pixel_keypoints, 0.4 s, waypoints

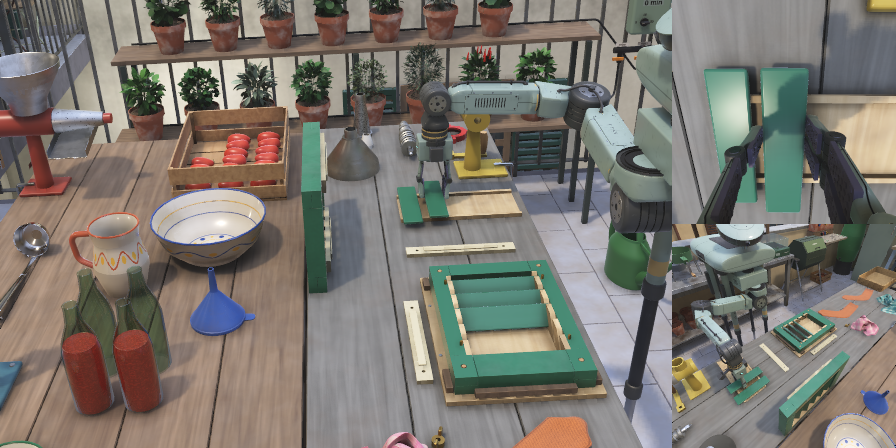R 248 -87 2028, 5 86 50, 100 -5 0, 47. Base. Camera 1848, -5 -87 -50

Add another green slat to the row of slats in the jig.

R599361462589430462612425465 B499500500
